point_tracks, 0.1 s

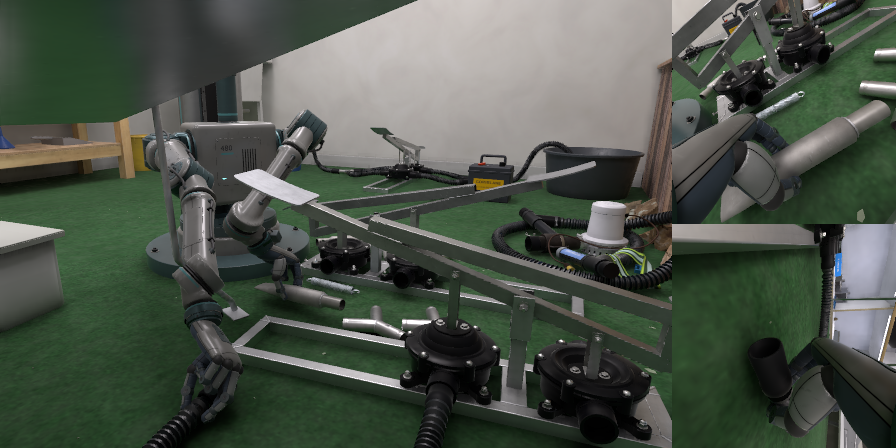R -215 298 723, -34 87 -35, 91 20 -38, 32, tips 13 19 122, 17 66 123, 3 67 124, -8 29 65, -17 31 57. L -113 171 1123, 16 99 2, -57 11 -82, 32, tips 16 -23 122, 23 -70 123, 5 -70 123, -8 -29 64, -17 -31 56. Camera 495, 0 -97 -26
0: (232.4, 336.1, 0.766)
1: (188.7, 402.2, 0.733)
2: (214.6, 413.6, 0.714)
3: (0.013, 0.019, 0.122)
4: (0.017, 0.066, 0.123)
5: (0.003, 0.067, 0.124)
6: (-0.008, 0.029, 0.065)
7: (-0.017, 0.031, 0.057)
10: (282.2, 244.2, 1.121)
11: (282.9, 293.9, 1.102)
12: (296.5, 289.1, 1.145)
13: (0.016, -0.023, 0.122)
14: (0.023, -0.070, 0.123)
15: (0.005, -0.070, 0.123)
16: (-0.008, -0.029, 0.064)
17: (-0.017, -0.031, 0.056)

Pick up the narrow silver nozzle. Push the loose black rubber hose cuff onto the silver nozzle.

0: (232.4, 336.4, 0.766)
1: (192.3, 404.0, 0.731)
2: (210.7, 412.1, 0.717)
3: (0.020, 0.064, 0.103)
4: (0.020, 0.039, 0.115)
5: (0.005, 0.041, 0.112)
6: (-0.008, 0.029, 0.063)
10: (287.0, 237.2, 1.108)
11: (286.3, 286.9, 1.093)
12: (297.8, 284.3, 1.121)
13: (0.020, -0.062, 0.103)
14: (0.021, -0.048, 0.117)
15: (0.005, -0.049, 0.114)
17: (-0.016, -0.031, 0.057)
